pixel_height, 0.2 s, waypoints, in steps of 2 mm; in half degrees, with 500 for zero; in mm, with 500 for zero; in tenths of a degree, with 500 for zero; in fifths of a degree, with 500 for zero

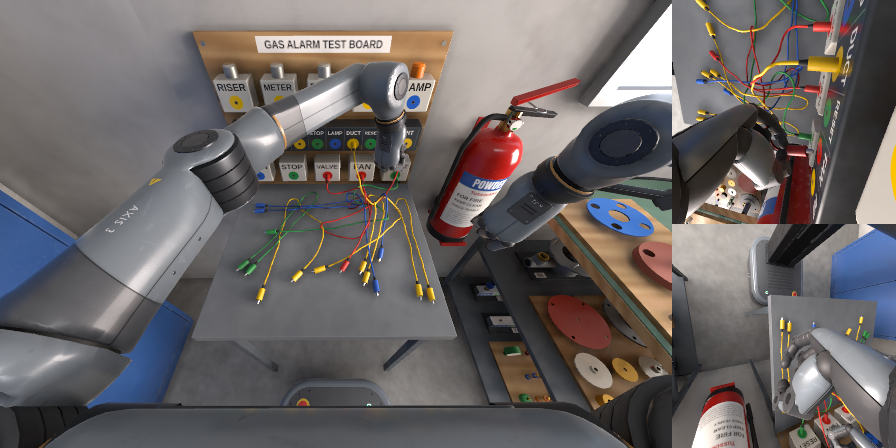R 307 326 279, 29 72 63, -63 64 -44, 7, tips 17 30 107, 25 63 109, 6 44 75, -13 40 67. L 172 351 535, 64 57 52, 32 -81 49, 0, tips 17 -41 107, 25 -56 109, 6 -44 70, -13 -41 63. Base. Head 0 50. Camera 1281, 0 76 65, 100 0 0

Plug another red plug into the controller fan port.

R496222477500500500501t500499500i500500500m500500499r500500500 L398156465t502497499i500504498m500500500r500500500 B500500500
